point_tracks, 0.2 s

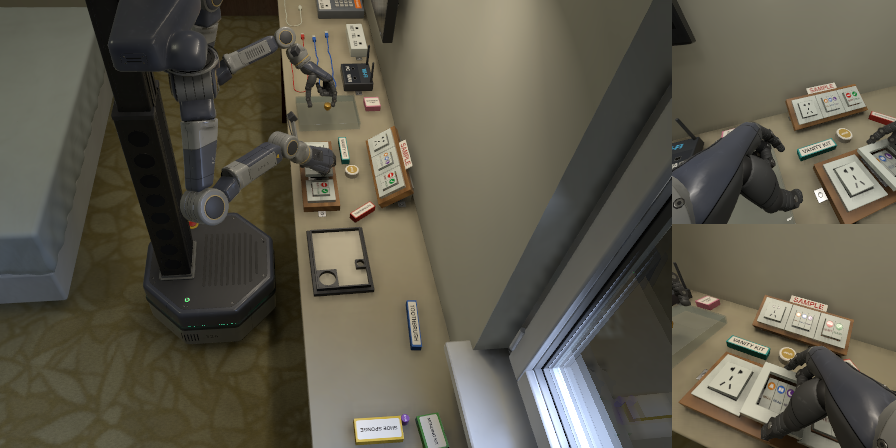R -54 -188 1797, -10 24 97, 99 -3 11, 57, tips 15 -3 125, 15 93 126, 6 45 63, -10 42 56, -22 42 51. L -48 -400 1893, 1 95 32, -99 5 -11, 40, tips 15 -9 125, 15 -84 125, 6 -44 74, -10 -40 66, -21 -39 60. Base. Camera 1327, 6 -64 -77
0: (320.8, 149.6, 1.681)
1: (305.6, 163.6, 1.792)
2: (330.1, 163.1, 1.801)
3: (0.015, -0.003, 0.125)
4: (0.015, 0.093, 0.126)
5: (0.006, 0.045, 0.063)
6: (-0.010, 0.042, 0.056)
7: (-0.022, 0.042, 0.051)
10: (319.9, 64.7, 1.854)
11: (311.5, 102.5, 1.889)
12: (329.6, 102.0, 1.896)
13: (0.015, -0.009, 0.125)
14: (0.015, -0.084, 0.125)
15: (0.006, -0.044, 0.074)
16: (-0.010, -0.040, 0.066)
17: (-0.021, -0.039, 0.060)
base: (0.000, 0.000, 0.000)

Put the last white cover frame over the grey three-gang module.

0: (320.6, 151.6, 1.686)
1: (307.9, 165.4, 1.799)
2: (327.6, 165.0, 1.805)
3: (0.015, 0.012, 0.128)
4: (0.016, 0.078, 0.127)
5: (0.007, 0.044, 0.063)
6: (-0.011, 0.042, 0.056)
7: (-0.021, 0.041, 0.051)
10: (319.9, 64.7, 1.854)
11: (311.5, 102.5, 1.889)
12: (329.5, 102.0, 1.896)
15: (0.006, -0.044, 0.073)
